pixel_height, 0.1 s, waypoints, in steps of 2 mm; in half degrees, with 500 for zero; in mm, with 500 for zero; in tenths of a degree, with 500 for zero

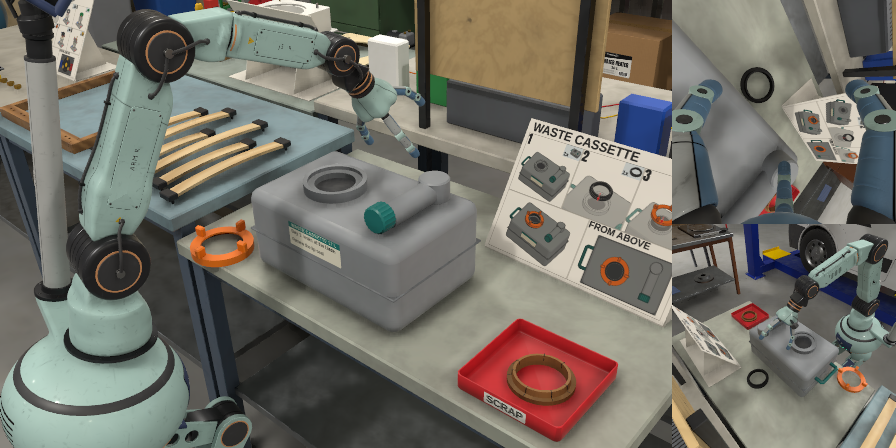R 91 622 1415, 50 80 33, 85 -37 -37, 140, tips 0 -78 147, 67 39 147, -67 39 147. Base. Camera 1670, -4 51 86, 100 7 0

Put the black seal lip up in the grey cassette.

R400130523500501501501t500500500i500500500m499501499 B559485501
